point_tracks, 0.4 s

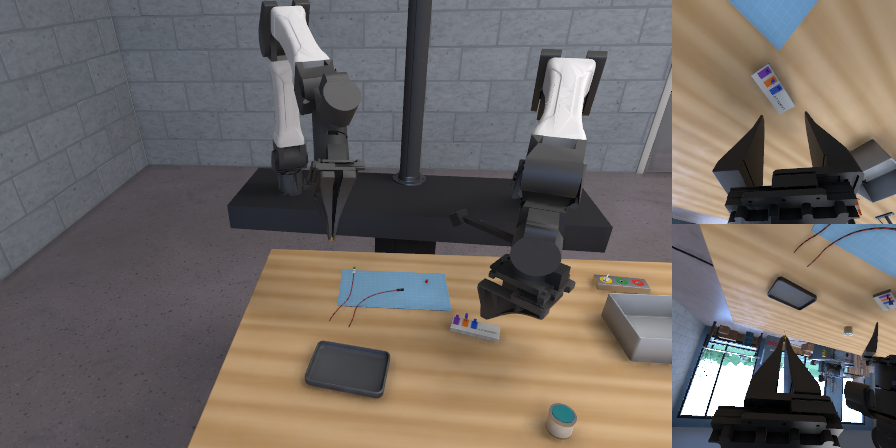R -8 14 717, 6 95 -30, 98 -1 17, 3. L 259 131 717, 5 87 49, 74 -36 57, 55. Camera 535, -2 -87 -49
0: (326.4, 164.2, 0.752)
1: (323.2, 231.4, 0.715)
2: (337.4, 231.2, 0.719)
10: (504.1, 240.5, 0.658)
11: (505.7, 292.9, 0.738)
12: (480.9, 314.0, 0.695)

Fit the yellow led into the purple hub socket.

0: (326.4, 164.3, 0.752)
1: (324.3, 231.4, 0.715)
2: (336.4, 231.3, 0.718)
10: (516.7, 237.8, 0.655)
11: (516.1, 293.8, 0.731)
12: (477.5, 302.1, 0.710)
